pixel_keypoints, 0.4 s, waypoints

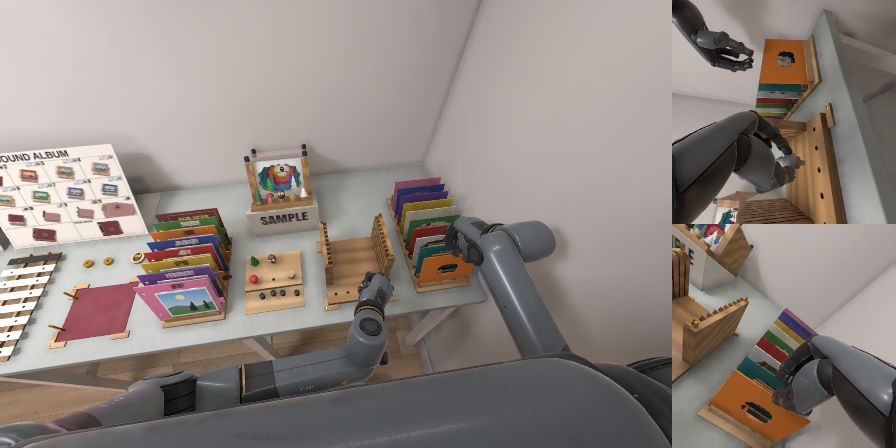R 308 61 700, 0 57 82, -14 -81 57, 13, tips 17 32 124, 25 62 125, 6 62 125, -13 40 67. L 83 169 730, -33 -1 94, -74 62 -25, 4, tips 16 -32 123, 25 -62 125, 6 -44 64, -13 -42 56. Base. Head -8 55. Camera 777, 0 -57 -82

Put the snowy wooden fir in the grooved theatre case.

R635494500618542500613526500t500500500i500500500m500500500r500500501 L572602540545588535549583532t503489497i499509497m500500500r500500500 B500500500 E503498
